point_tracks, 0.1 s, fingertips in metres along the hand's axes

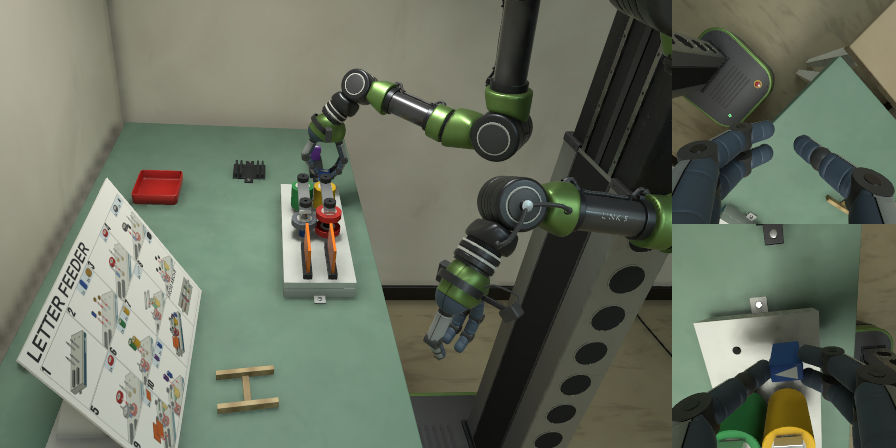R -31 -134 1406, -9 82 56, 99 2 13, 22, tips 0 -18 144, 12 21 146, -12 21 146. L 167 180 831, -9 83 55, -72 33 -61, 17, tips 0 17 145, 12 -17 147, -12 -16 146. Base. Camera 773, 9 -83 -55
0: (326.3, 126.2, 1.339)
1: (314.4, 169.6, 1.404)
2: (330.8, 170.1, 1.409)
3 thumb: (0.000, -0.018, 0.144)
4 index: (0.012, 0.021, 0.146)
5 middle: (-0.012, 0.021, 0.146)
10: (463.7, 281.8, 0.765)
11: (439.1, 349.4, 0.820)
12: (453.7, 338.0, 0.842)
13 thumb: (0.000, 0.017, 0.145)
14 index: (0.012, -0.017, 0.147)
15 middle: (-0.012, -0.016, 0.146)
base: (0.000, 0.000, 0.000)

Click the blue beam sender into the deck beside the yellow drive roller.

0: (326.4, 127.1, 1.340)
1: (317.4, 170.7, 1.405)
2: (328.0, 171.1, 1.408)
3 thumb: (0.000, 0.004, 0.134)
4 index: (0.012, 0.001, 0.139)
5 middle: (-0.012, 0.000, 0.138)
10: (463.4, 281.6, 0.765)
11: (438.8, 349.3, 0.820)
12: (453.6, 337.8, 0.843)
13 thumb: (0.000, 0.017, 0.146)
15 middle: (-0.012, -0.017, 0.147)
